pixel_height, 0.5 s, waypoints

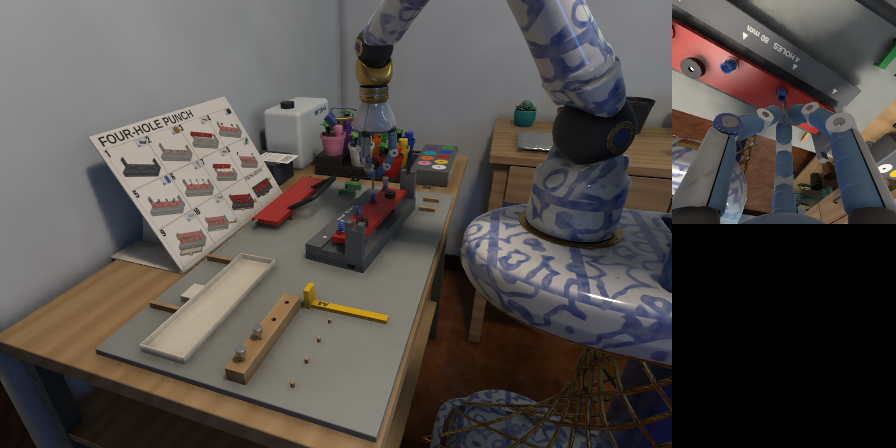R 74 311 873, 1 100 0, 46 0 89, 8, tips 0 -11 146, 12 7 146, -10 6 146. Base. Camera 453, -1 45 89, 100 3 0

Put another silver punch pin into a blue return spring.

R373172137500500503492t500510495i489493494m512493493 B500500500
